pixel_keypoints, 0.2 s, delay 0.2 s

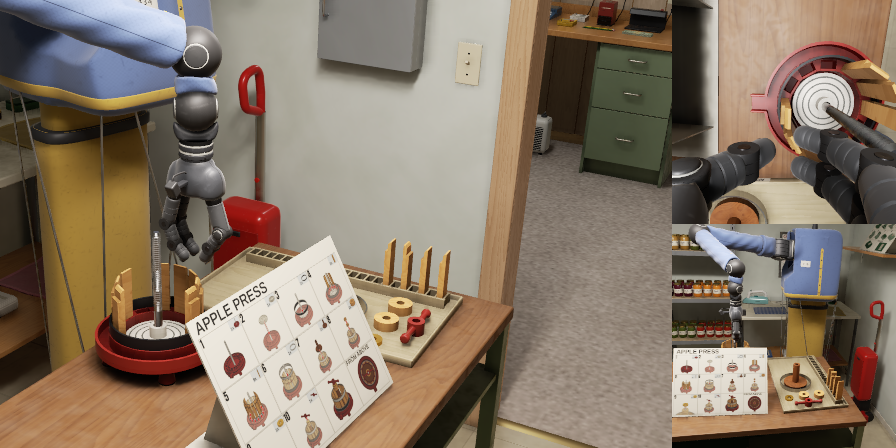R -251 46 1744, -5 92 39, -88 -23 43, 14, tips 0 -19 176, 15 18 178, -15 17 178. Camera 948, 5 -93 -37

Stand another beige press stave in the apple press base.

R414415523419512519408500527t500500500i500500500m500499500
